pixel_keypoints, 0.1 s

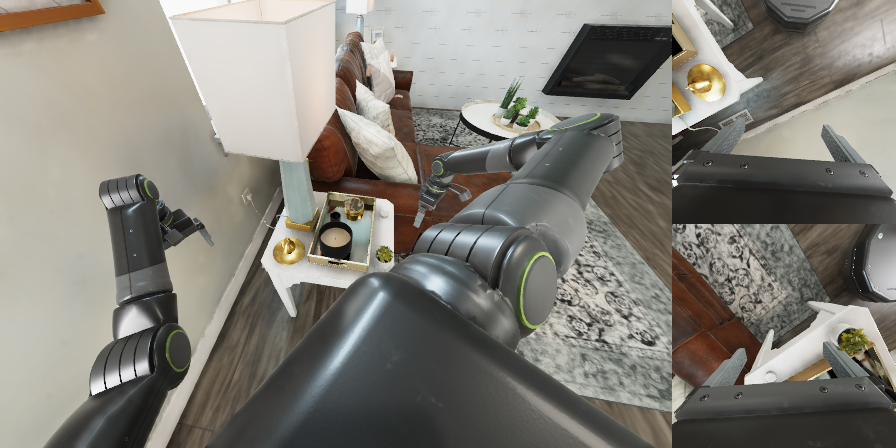R 322 -35 808, 0 66 76, -66 57 -49, 110. L -381 82 574, 0 65 76, -66 57 -49, 110. Camera 1406, 0 -65 -76

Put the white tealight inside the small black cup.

R597453522593476519578505520 L329510532330578528378530525
